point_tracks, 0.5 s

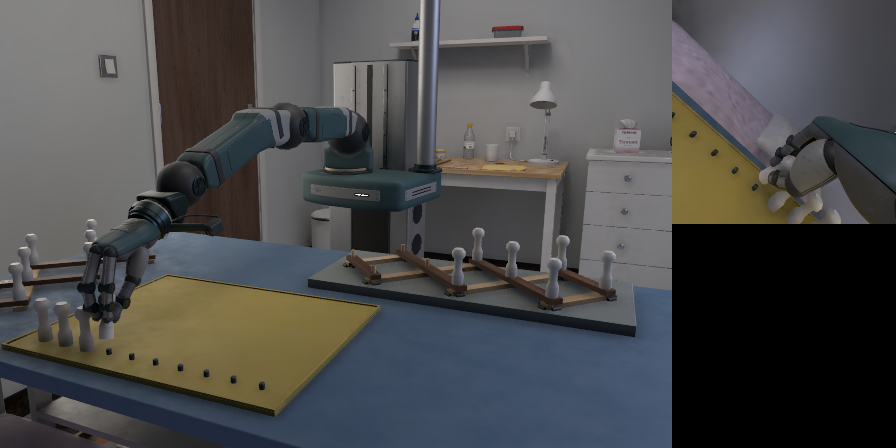R -307 118 771, -16 97 -16, -37 -21 -91, 4, tips 16 34 124, 24 53 125, 6 54 125. Base. Camera 1127, -1 -98 -22
0: (125.4, 223.5, 0.790)
1: (112.6, 311.2, 0.782)
2: (99.6, 310.0, 0.760)
3: (0.016, 0.034, 0.124)
4: (0.024, 0.053, 0.125)
5: (0.006, 0.054, 0.125)
base: (0.000, 0.000, 0.000)

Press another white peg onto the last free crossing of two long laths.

0: (151.9, 169.5, 0.781)
1: (140.5, 257.8, 0.772)
2: (130.5, 255.8, 0.754)
3: (0.017, 0.046, 0.120)
4: (0.023, 0.048, 0.124)
5: (0.006, 0.048, 0.123)
